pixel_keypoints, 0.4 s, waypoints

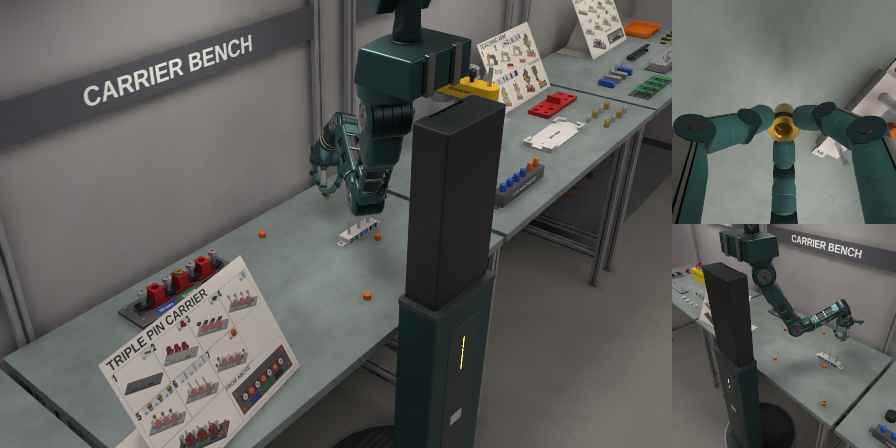R -28 -105 2215, 2 85 52, 78 32 -54, 19, tips 0 -17 152, 14 8 152, -16 9 152. Base. Camera 1174, -1 -85 -52

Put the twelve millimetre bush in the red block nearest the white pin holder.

R452403484450456482457458488t500510495i489493494m513491492 B500500500
